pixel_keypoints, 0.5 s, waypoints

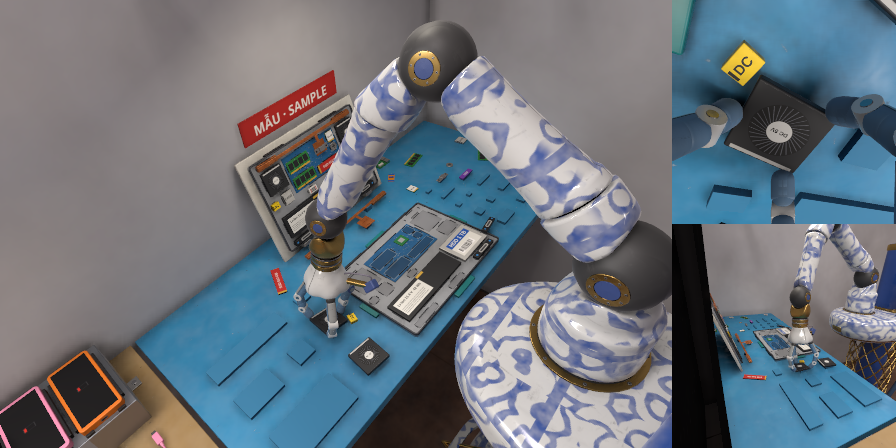R -19 194 916, -1 82 58, -74 38 -55, 61, tips 0 -39 146, 35 19 146, -33 18 146. Base. Camera 775, -12 -73 -67

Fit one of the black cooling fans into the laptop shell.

R490558487500615481479636494t500509498i489494498m510496498 B500500500
